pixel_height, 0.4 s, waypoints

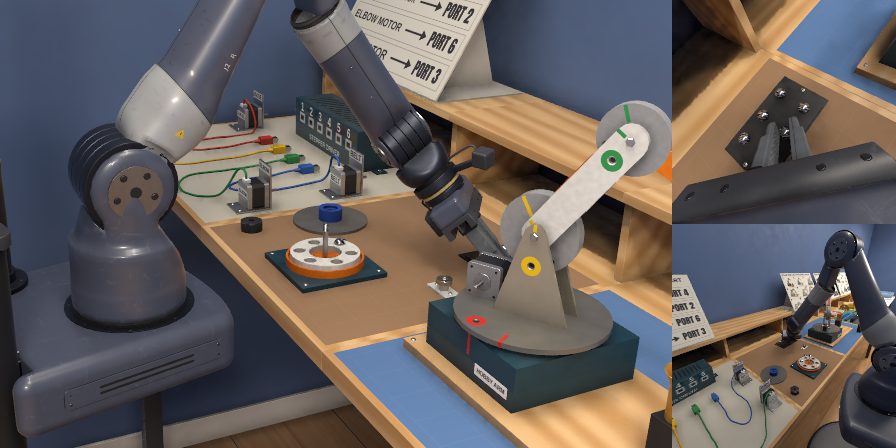R 248 550 1245, 66 74 -15, -21 -1 -98, 16. Camera 573, 1 38 93, 100 -3 0

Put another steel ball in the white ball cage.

R497257022500500500492
